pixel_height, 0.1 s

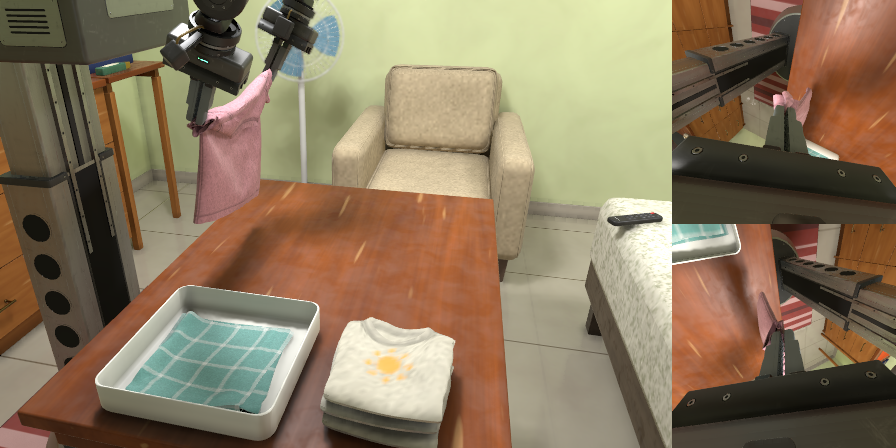R -213 196 790, -35 88 32, -91 -40 9, 4. L -142 195 1126, -45 88 -14, 87 40 -30, 3. Camera 510, 0 44 90, 100 0 0

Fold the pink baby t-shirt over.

R196113314500500500502 L268073315500500500498
